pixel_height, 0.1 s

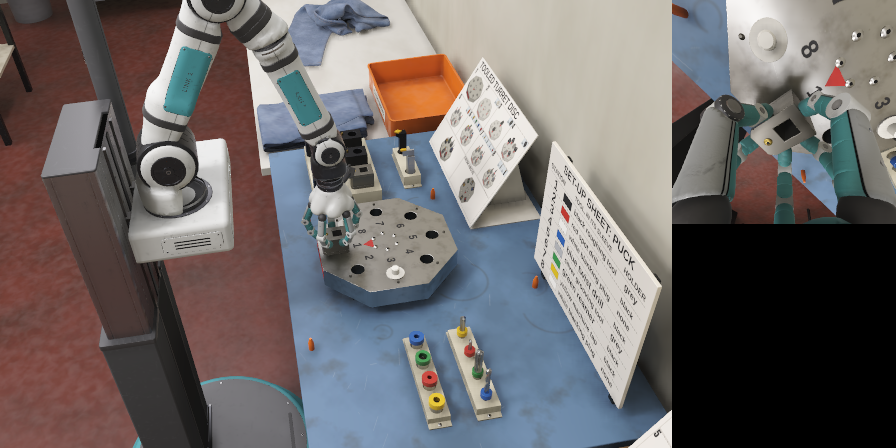R -73 1066 1239, -1 100 1, 15 1 -99, 42, tips 0 -33 146, 37 -12 146, 16 23 145, -15 23 145, -36 -12 145. Base. Camera 1192, -4 64 77, 100 6 0

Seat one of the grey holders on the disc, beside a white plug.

R333235125500500500485t500522490i472509487m500476489r500475488l529510485
